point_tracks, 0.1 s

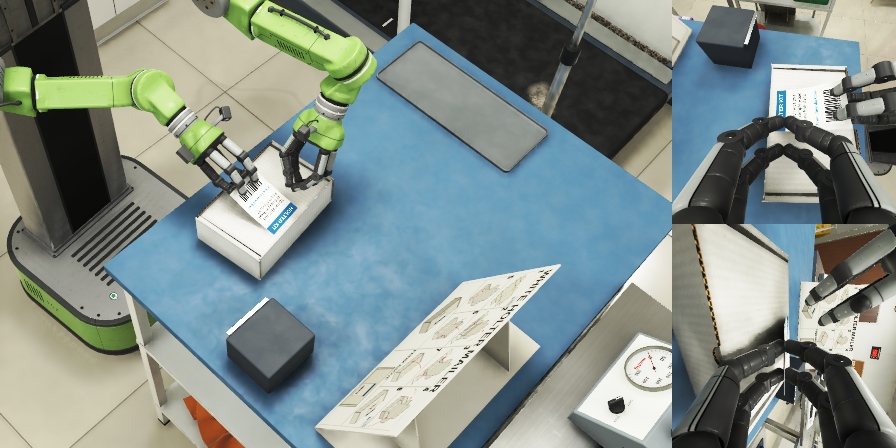R -175 -77 1769, 71 70 12, 40 -26 -88, 0, tips 18 -4 146, 18 7 146, -18 5 147, -18 -6 146. L -73 -82 1750, -39 82 43, -81 -52 26, 0, tips 19 7 146, 18 -6 146, -18 -6 146, -18 7 146. Base. Camera 1581, 7 -53 -84
0: (198.9, 138.7, 1.755)
1: (242.5, 184.4, 1.777)
2: (245.8, 181.3, 1.760)
3: (0.018, -0.004, 0.146)
4: (0.018, 0.007, 0.146)
5: (-0.018, 0.005, 0.147)
6: (-0.018, -0.006, 0.146)
10: (321.0, 125.8, 1.699)
11: (292.6, 177.4, 1.753)
12: (301.0, 182.8, 1.748)
13: (0.019, 0.007, 0.146)
14: (0.018, -0.006, 0.146)
15: (-0.018, -0.006, 0.146)
16: (-0.018, 0.007, 0.146)
base: (0.000, 0.000, 0.000)

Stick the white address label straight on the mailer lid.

0: (198.8, 138.6, 1.755)
1: (242.4, 184.4, 1.778)
2: (245.7, 181.2, 1.760)
3: (0.018, 0.005, 0.141)
4: (0.018, -0.008, 0.138)
5: (-0.018, -0.013, 0.137)
6: (-0.018, 0.007, 0.139)
10: (316.0, 130.7, 1.697)
11: (287.9, 182.3, 1.751)
12: (296.3, 187.7, 1.746)
13: (0.019, 0.004, 0.145)
14: (0.018, -0.002, 0.145)
15: (-0.018, -0.003, 0.144)
16: (-0.018, 0.002, 0.145)
